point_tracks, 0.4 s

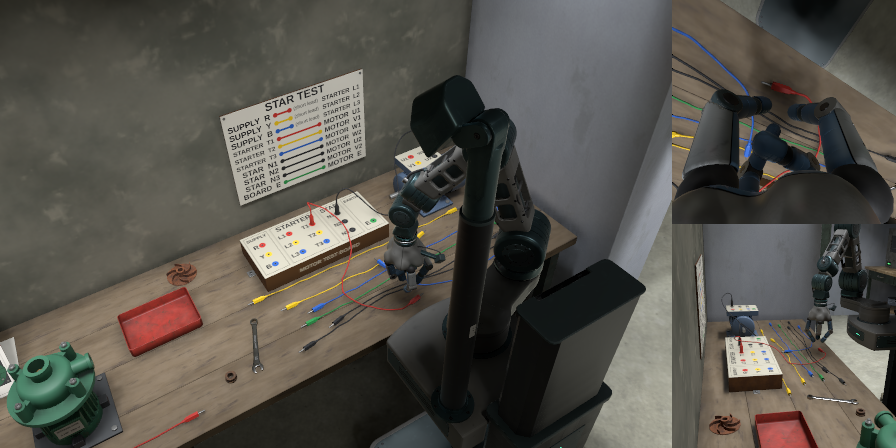R 187 157 1563, 7 74 67, -97 21 -13, 0, tips 0 -35 157, 20 0 157, 0 -23 98, -20 0 157. Base. Camera 2006, -7 -74 -67
0: (404.2, 249.4, 1.483)
1: (407.2, 279.8, 1.565)
2: (400.2, 281.5, 1.562)
3: (0.000, -0.035, 0.157)
4: (0.020, 0.000, 0.157)
5: (0.000, -0.023, 0.098)
6: (-0.020, 0.000, 0.157)
base: (0.000, 0.000, 0.000)

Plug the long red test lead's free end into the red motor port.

0: (408.3, 256.5, 1.485)
1: (411.7, 284.9, 1.570)
2: (405.6, 288.0, 1.564)
5: (0.000, -0.024, 0.098)
6: (-0.020, 0.000, 0.158)
